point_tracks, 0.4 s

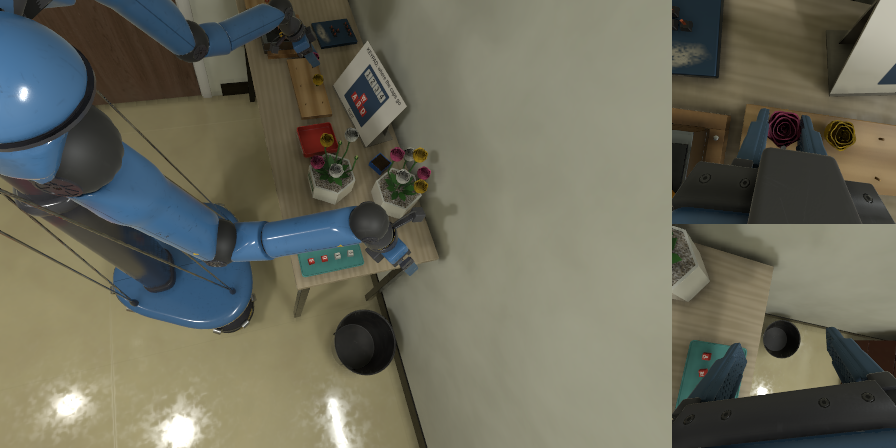R 147 73 890, 38 34 86, 57 64 -51, 94. L -78 -584 1307, 39 24 89, 22 91 -34, 35. Base. Camera 1856, 14 -37 -92
0: (382.7, 238.1, 0.787)
1: (381.0, 237.5, 0.919)
2: (412.2, 270.1, 0.862)
10: (296.3, 33.6, 1.201)
11: (314.5, 63.2, 1.298)
12: (311.4, 51.2, 1.317)
base: (0.000, 0.000, 0.000)

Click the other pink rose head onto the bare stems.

0: (382.6, 238.3, 0.787)
1: (380.9, 237.7, 0.919)
2: (412.2, 270.3, 0.861)
10: (301.0, 34.0, 1.123)
11: (319.6, 64.3, 1.221)
12: (316.9, 53.9, 1.237)
